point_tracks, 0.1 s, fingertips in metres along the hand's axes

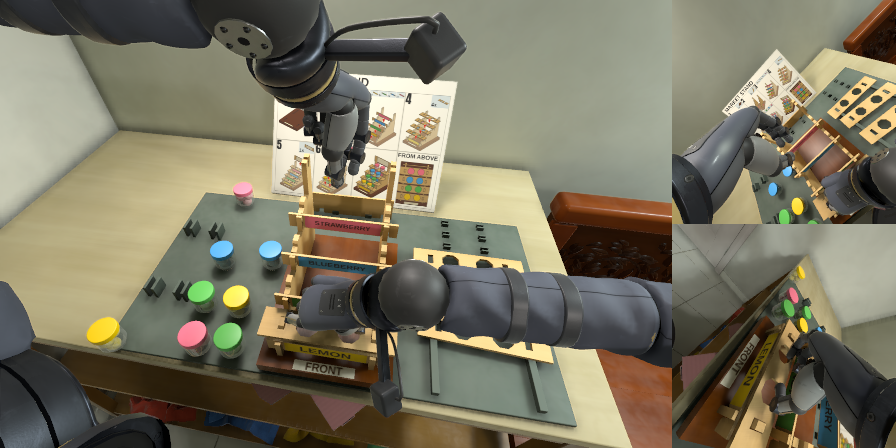R -12 163 528, 6 44 90, -99 -10 12, 26, tips 16 18 107, 16 75 107, 6 44 72, -10 41 62, -21 39 57. L 8 -63 386, -1 69 72, -38 67 -64, 13, tips 14 -33 124, 24 -61 125, 6 -61 125, -10 -40 66, -22 -39 59. Base. Head 22 46. Camera 1374, 0 -69 -72
0: (319.7, 309.7, 0.421)
1: (341.9, 327.0, 0.525)
2: (313.3, 323.1, 0.531)
3 thumb: (0.016, 0.018, 0.107)
4 index: (0.016, 0.075, 0.107)
5 middle: (0.006, 0.044, 0.072)
6 ring: (-0.010, 0.041, 0.062)
7 little: (-0.021, 0.039, 0.057)
10: (344.3, 61.7, 0.299)
11: (336.3, 177.1, 0.376)
12: (346.5, 161.3, 0.397)
13 thumb: (0.014, -0.033, 0.124)
14 index: (0.024, -0.061, 0.125)
15 middle: (0.006, -0.061, 0.125)
16 ring: (-0.010, -0.040, 0.066)
17 little: (-0.022, -0.039, 0.059)
base: (0.000, 0.000, 0.000)
head: (0.385, 0.803)

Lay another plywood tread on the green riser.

0: (337.0, 307.8, 0.404)
1: (356.3, 326.0, 0.509)
2: (326.7, 322.0, 0.514)
4 index: (0.016, 0.076, 0.107)
5 middle: (0.006, 0.043, 0.073)
6 ring: (-0.010, 0.041, 0.064)
7 little: (-0.021, 0.039, 0.059)
10: (344.5, 61.8, 0.299)
11: (336.4, 177.3, 0.375)
12: (346.7, 161.3, 0.396)
13 thumb: (0.015, -0.034, 0.124)
15 middle: (0.006, -0.061, 0.126)
17 little: (-0.021, -0.039, 0.059)
